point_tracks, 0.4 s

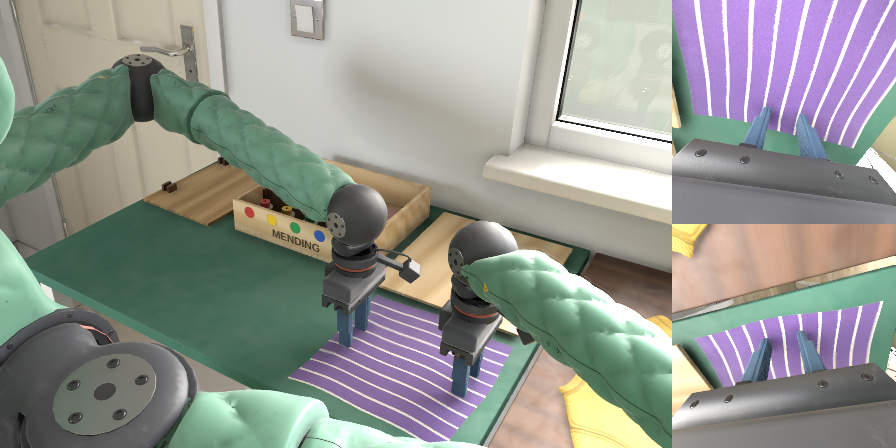R 187 220 930, 0 87 50, -55 41 -73, 37. L 28 167 1022, 0 87 50, -54 42 -73, 37. Base. Camera 671, 0 -87 -50
0: (474.5, 309.5, 0.870)
1: (473.0, 365.2, 0.951)
2: (457.1, 388.5, 0.909)
10: (354.0, 265.8, 0.962)
11: (343.0, 339.2, 1.001)
12: (361.9, 319.7, 1.043)
base: (0.000, 0.000, 0.000)

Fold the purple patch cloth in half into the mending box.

0: (474.7, 311.9, 0.873)
1: (473.1, 367.2, 0.953)
2: (457.2, 390.5, 0.912)
10: (353.5, 268.4, 0.965)
11: (342.4, 341.4, 1.004)
12: (361.3, 321.9, 1.045)
